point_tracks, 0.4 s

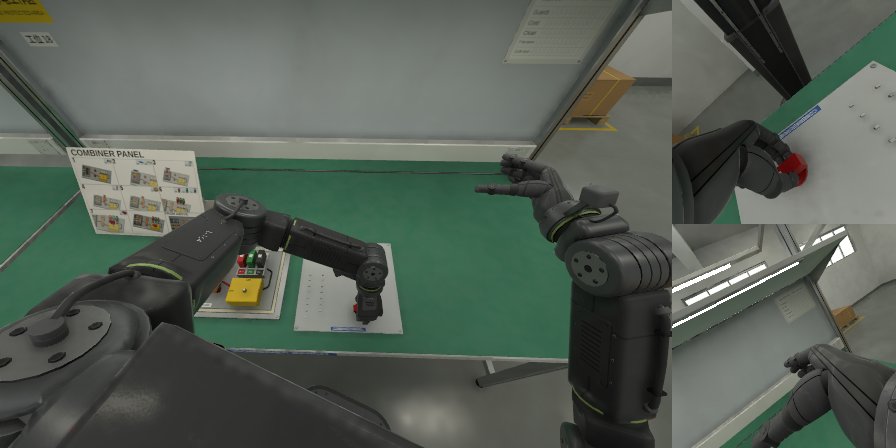R 279 -88 419, -65 -39 65, 72 -59 37, 81, tips 13 -10 103, 18 89 104, 3 90 105, -11 90 102, -24 88 86. L 69 234 670, -2 32 95, -5 -95 32, 12, tips 13 -28 104, 20 -53 105, 6 -53 106, -8 -34 52, -17 -33 47. Base. Camera 1548, 0 -64 -77
0: (586.0, 193.6, 0.340)
1: (480.2, 188.1, 0.400)
2: (507.3, 158.4, 0.437)
3: (0.013, -0.010, 0.103)
4: (0.018, 0.089, 0.104)
5: (0.003, 0.090, 0.105)
6: (-0.011, 0.090, 0.102)
7: (-0.024, 0.088, 0.086)
10: (365.6, 307.4, 0.556)
11: (359.0, 300.7, 0.675)
12: (360.0, 312.8, 0.665)
13: (0.013, -0.028, 0.104)
14: (0.020, -0.053, 0.105)
15: (0.006, -0.053, 0.106)
16: (-0.008, -0.034, 0.052)
17: (-0.017, -0.033, 0.047)
base: (0.000, 0.000, 0.000)

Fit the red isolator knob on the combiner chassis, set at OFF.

0: (586.1, 193.5, 0.341)
1: (480.3, 188.1, 0.400)
2: (507.4, 158.3, 0.437)
10: (353.4, 295.5, 0.528)
11: (346.9, 295.5, 0.643)
12: (348.6, 303.3, 0.636)
13: (0.015, -0.045, 0.098)
14: (0.019, -0.043, 0.102)
15: (0.005, -0.045, 0.101)
16: (-0.008, -0.034, 0.049)
17: (-0.017, -0.034, 0.044)
